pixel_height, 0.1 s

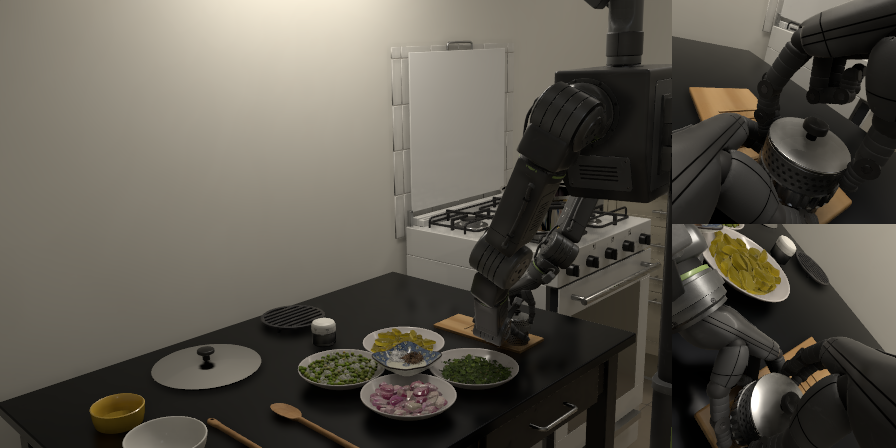R 417 653 1704, 0 100 -1, -88 0 47, 55, tips 14 4 104, 20 71 105, 5 72 105, -8 36 47, -18 35 43. L 418 697 1705, 75 54 39, 46 0 -89, 49, tips 14 -7 105, 19 -68 105, 5 -68 105, -8 -36 47, -18 -35 42. Base. Camera 728, -1 23 97, 100 4 0

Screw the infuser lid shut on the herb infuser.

R516317075501534500485t502528496i499487499m500487497r500500500l500500500 L515333031500500500485t502464492i499517497m499518495r499499500l500500500 B500500500
